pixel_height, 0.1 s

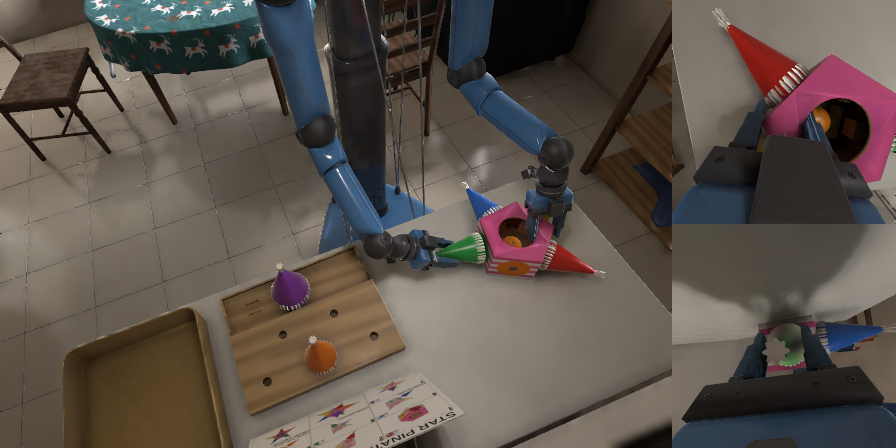R 203 1049 561, 85 51 11, -13 0 99, 47. L 437 1004 585, 5 92 -40, -99 0 -12, 54. Base. Camera 1094, -8 84 54, 100 10 0

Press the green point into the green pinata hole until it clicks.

R451252045500500500497 L543232090500500499490 B500500500
